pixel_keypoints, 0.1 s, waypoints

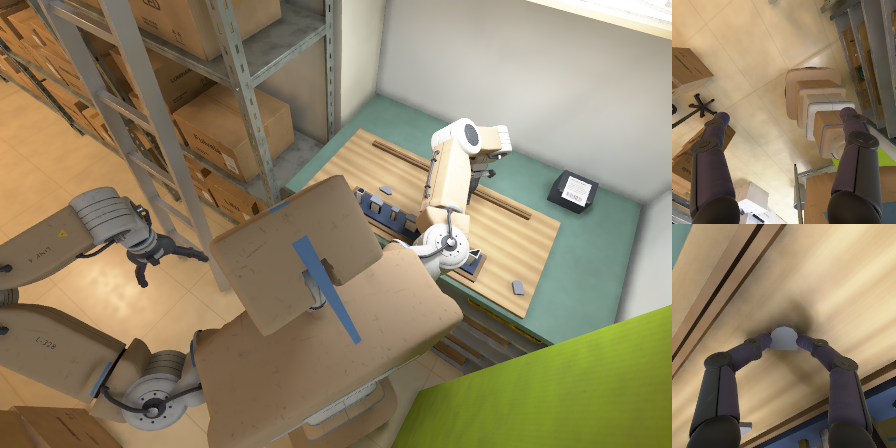R 448 -94 1161, 0 52 85, 12 85 -52, 28, tips 0 -22 145, 0 22 146. L -400 115 781, 0 53 85, 89 -38 24, 126, tips 0 75 146, 0 -74 147. Base. Camera 979, 0 -53 -85

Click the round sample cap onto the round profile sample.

R623415463611444463613455468t500512496i500483494 L313535500368550500308587500 B500500500
